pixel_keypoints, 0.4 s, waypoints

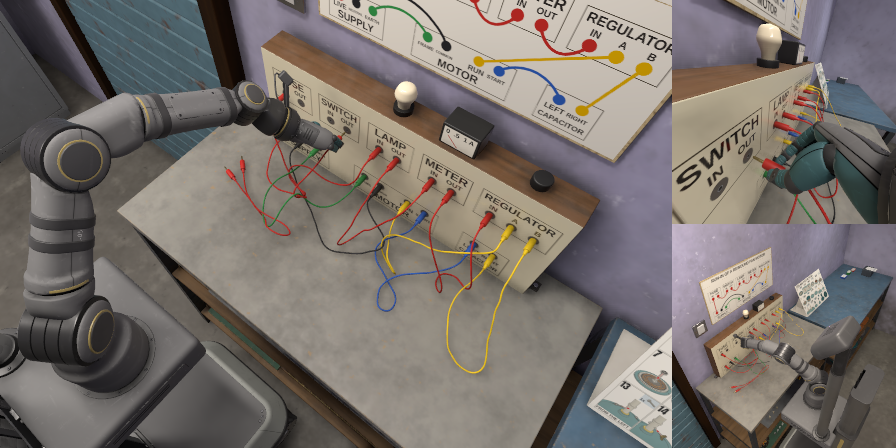R -4 -173 965, 37 0 93, 79 52 -31, 2, tips 14 29 104, 13 50 105, 6 37 53. Base. Camera 1739, 0 -51 -86

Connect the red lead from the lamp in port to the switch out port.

R476357505497371504502376506t500508497i501491497m500500500 B500500500
